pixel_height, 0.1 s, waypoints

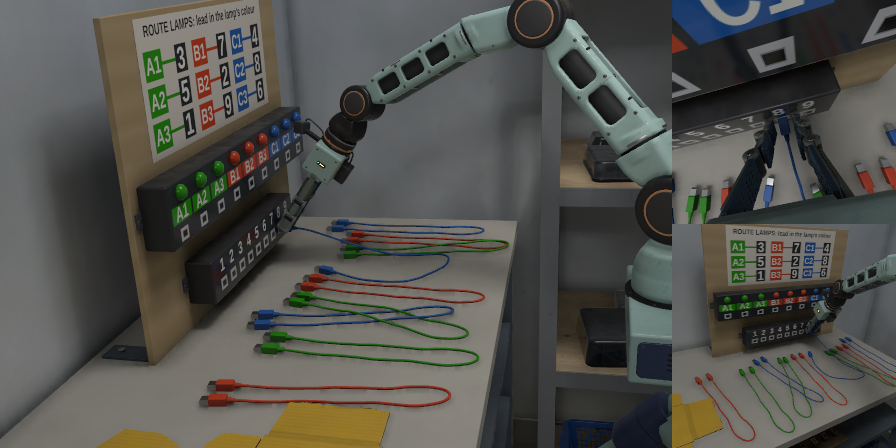R -125 480 1487, -56 81 16, 27 0 96, 27. Base. Camera 570, -2 32 95, 100 7 0

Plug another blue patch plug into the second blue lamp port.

R303204120500500500500 B500500500
